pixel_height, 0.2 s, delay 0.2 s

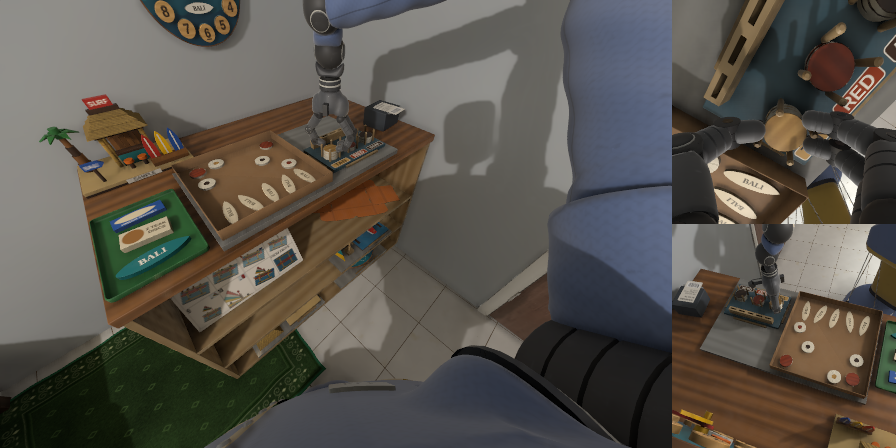R -18 392 704, -1 100 0, 95 1 -30, 38, tips 0 -31 159, 15 27 160, -15 32 161. Base. Camera 455, 0 74 67, 100 0 0

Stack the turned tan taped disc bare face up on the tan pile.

R330146063500500500508t500495500i500504500m500504503 B500500500
